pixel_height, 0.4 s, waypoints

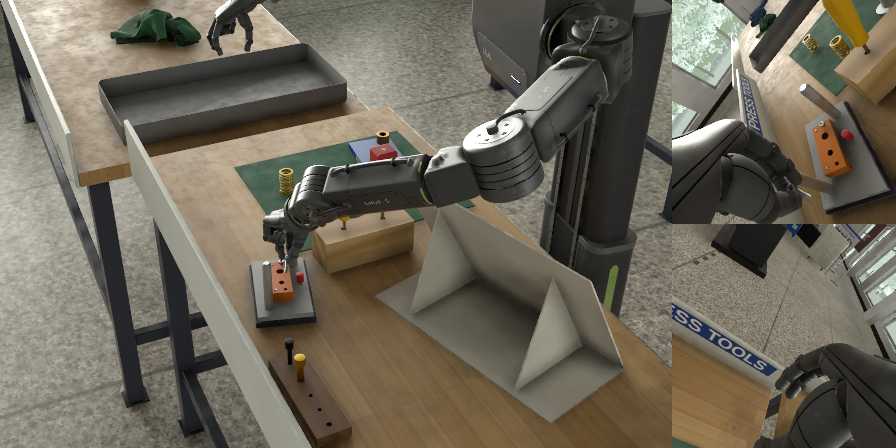R -224 797 1838, 0 100 0, -98 0 -21, 45, tips 12 10 104, 20 68 105, 6 68 105, -9 34 56, -18 33 50. L -88 933 1280, -14 99 -5, 46 2 -89, 4, tips 11 -31 104, 20 -46 105, 5 -48 105, -8 -34 52, -18 -34 47. Base. Camera 1093, 0 56 83, 100 1 0

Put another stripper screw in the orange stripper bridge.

R232047295500500500499t500500500i500500500m500501500r500500500l500500500 L282258107501523500496t501496499i499503499m500501500r500500500l500500500
